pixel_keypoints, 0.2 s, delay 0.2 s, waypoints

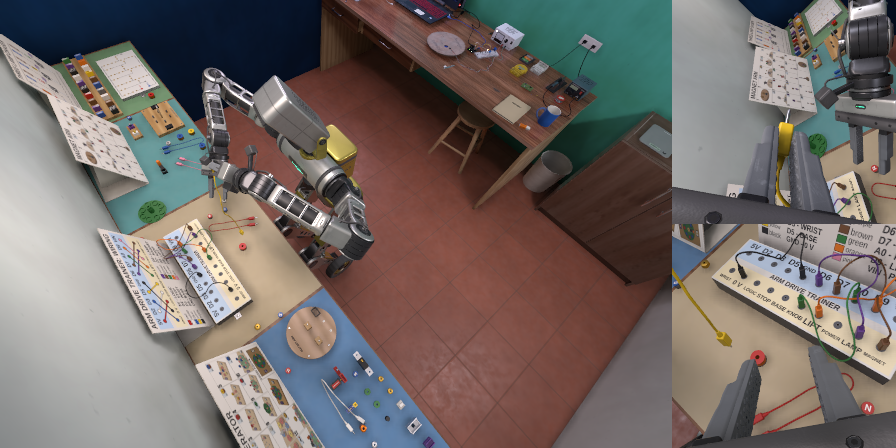R -444 -108 1166, -12 96 24, -99 -11 -3, 40. L -357 -168 920, -78 -35 51, 47 20 86, 11. Base. Camera 1245, 8 -46 -88

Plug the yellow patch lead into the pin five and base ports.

R383408500 L405431500383416495378413505 B500500500
